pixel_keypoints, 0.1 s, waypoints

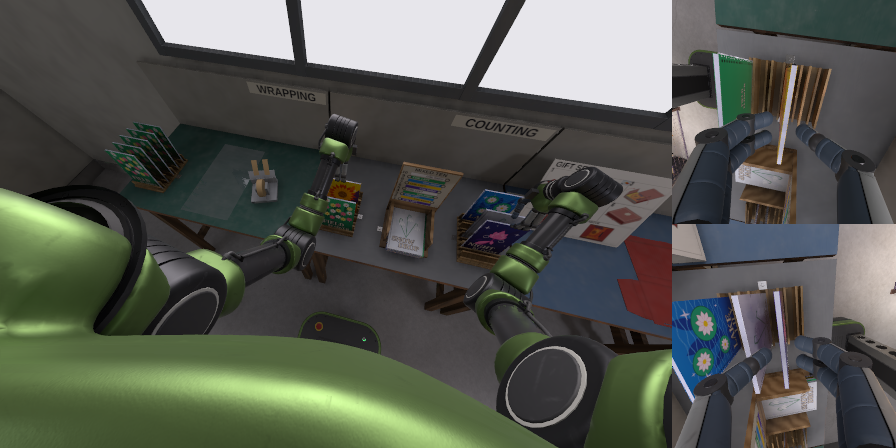R 603 -13 746, -3 57 82, -25 79 -56, 25, tips 0 -22 146, 12 20 147, -12 20 147. L 24 -185 840, -3 57 82, 20 -80 56, 25, tips 0 22 145, 12 -20 146, -12 -20 147. Base. Camera 1693, 0 -47 -88

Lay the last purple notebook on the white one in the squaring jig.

R706458503677487499679500506t500500500i500499500m500500500 L507385501506419500504431500t500499500i500500500m500499500 B500500500
